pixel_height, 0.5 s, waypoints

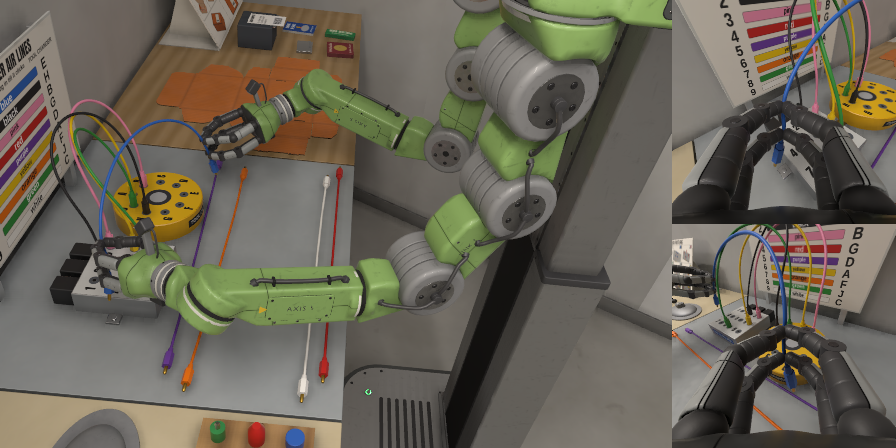R -194 688 1034, -81 27 -52, -53 3 85, 0, tips 18 -3 147, 18 7 148, -18 8 148, -18 -6 148. L -302 688 703, -75 29 59, 64 13 76, 0, tips 18 3 148, 18 -7 148, -18 -6 148, -18 5 147. Base. Camera 839, 6 64 76, 100 -9 0

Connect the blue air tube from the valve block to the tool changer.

R181155143487503508501t500521488i500469480m500468480r500531481 L083239143514498509501t500478487i500532480m500530482r500470481 B500500500
